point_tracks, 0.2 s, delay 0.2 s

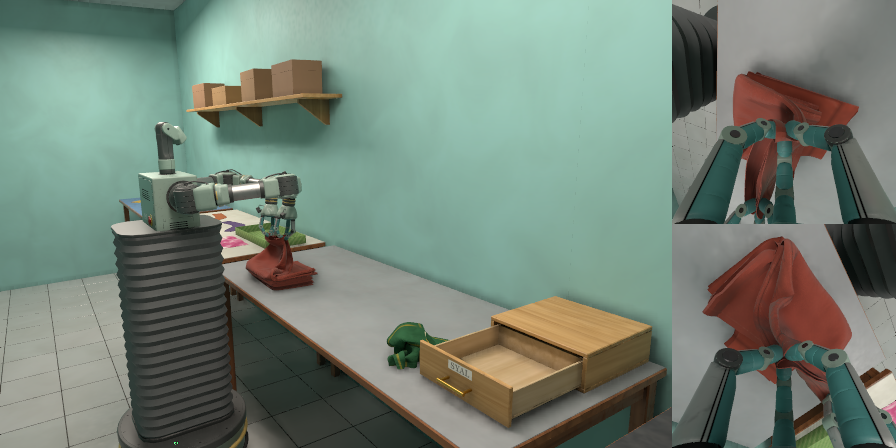R -233 62 2239, -14 97 18, -78 -22 59, 3, tips 0 -10 142, 8 4 142, -9 5 143. L -317 54 2367, -7 100 6, 18 -5 98, 3, tips 0 10 143, 6 -4 141, -10 -5 143. Base. Camera 691, -3 -98 -20
0: (286.6, 210.6, 2.218)
1: (285.3, 237.2, 2.232)
2: (281.6, 236.0, 2.246)
3: (0.000, -0.010, 0.142)
4: (0.008, 0.004, 0.142)
5: (-0.009, 0.005, 0.143)
10: (269.9, 209.1, 2.359)
11: (269.2, 234.1, 2.378)
12: (267.7, 234.4, 2.355)
13: (0.000, 0.010, 0.143)
14: (0.006, -0.004, 0.141)
15: (-0.010, -0.005, 0.143)
base: (0.000, 0.000, 0.000)

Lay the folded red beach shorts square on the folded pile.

0: (295.8, 218.8, 2.247)
1: (296.3, 245.7, 2.255)
2: (289.2, 243.3, 2.281)
3: (0.000, 0.012, 0.127)
4: (-0.021, -0.012, 0.116)
5: (0.021, -0.012, 0.116)
10: (277.6, 216.0, 2.388)
11: (277.6, 240.3, 2.418)
12: (274.8, 241.2, 2.374)
13: (0.000, -0.013, 0.127)
14: (-0.021, 0.012, 0.117)
15: (0.022, 0.013, 0.115)
